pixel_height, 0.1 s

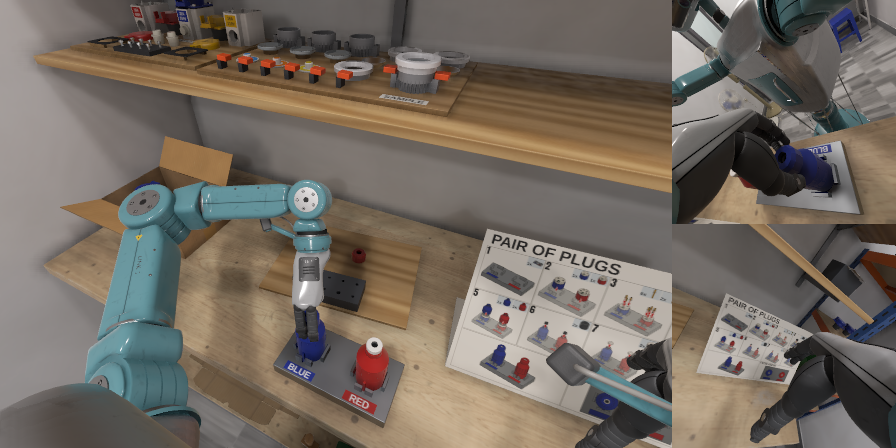R 266 326 121, 1 99 14, 80 -10 60, 96, tips 15 -12 123, 21 106 124, 4 106 125. L -53 524 347, 0 100 1, -5 -1 100, 48, tips 15 -15 124, 21 -78 126, 4 -78 125. Base. Camera 668, 0 65 76, 100 0 0

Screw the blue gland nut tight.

R618404342 L307317145500449500501t500500500i500500500m500501500 B500500500
